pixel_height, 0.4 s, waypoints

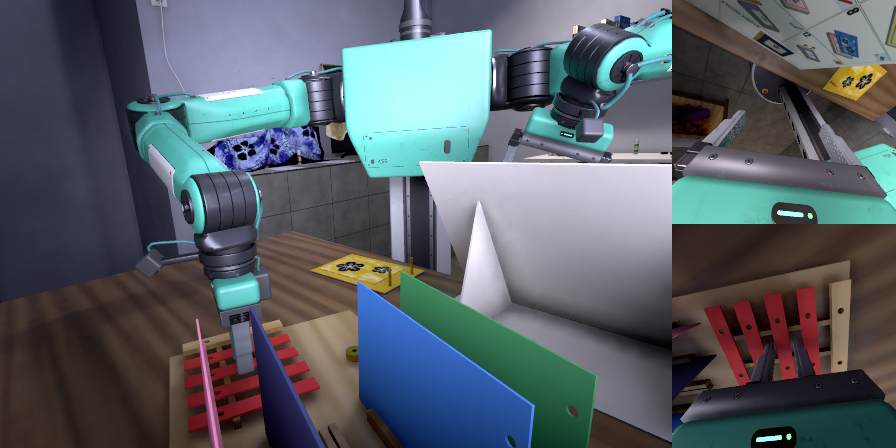R -143 275 441, 0 100 0, -40 0 92, 28. L 337 106 625, -12 89 45, -84 -33 43, 110. Base. Camera 312, -2 23 97, 100 7 0

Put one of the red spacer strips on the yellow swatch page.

R242359031499500500500 L538187205 B500500500
